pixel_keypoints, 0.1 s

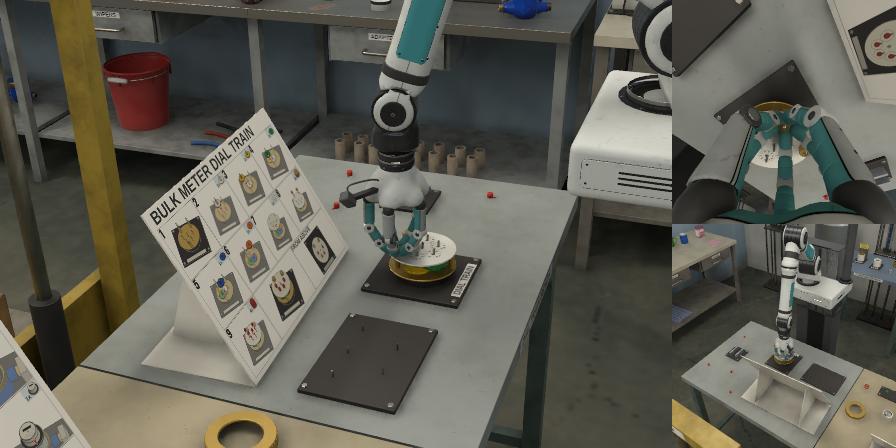R 104 36 1575, 4 88 47, 33 -46 82, 13, tips 0 -14 146, 12 -6 146, 9 12 146, -7 13 146, -12 -8 146. Base. Camera 852, -4 -88 -47

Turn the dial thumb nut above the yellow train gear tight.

R559436500556534505563527496t500509495i491511494m488493493r502485493l513504493 B500500500
